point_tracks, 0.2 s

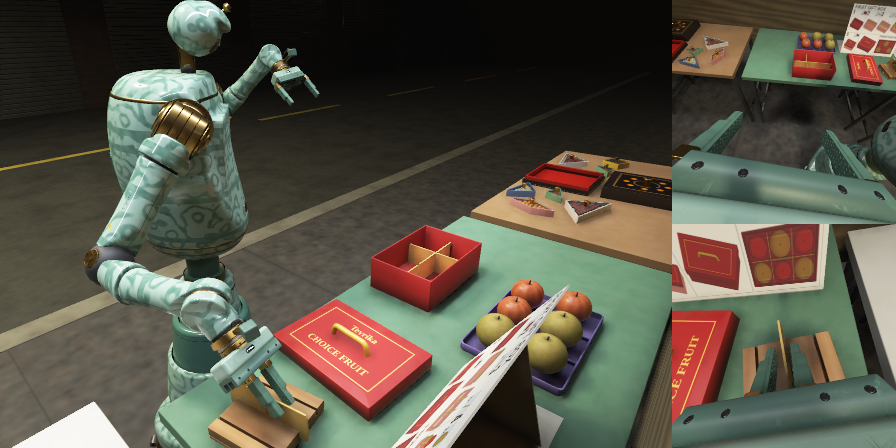R -92 303 720, 61 79 -4, -51 35 -78, 19. L -116 -450 1526, 61 77 -19, -71 42 -57, 110. Base. Camera 637, -1 -91 -41
0: (237.6, 345.8, 0.725)
1: (287.3, 395.5, 0.736)
2: (273.0, 411.4, 0.705)
10: (283.0, 72.9, 1.548)
11: (288.5, 101.3, 1.489)
12: (316.0, 92.3, 1.563)
base: (0.000, 0.000, 0.000)

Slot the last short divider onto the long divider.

0: (238.1, 350.3, 0.729)
1: (287.7, 399.4, 0.739)
2: (273.4, 415.5, 0.709)
10: (282.9, 72.9, 1.548)
11: (288.5, 101.4, 1.489)
12: (316.0, 92.3, 1.563)
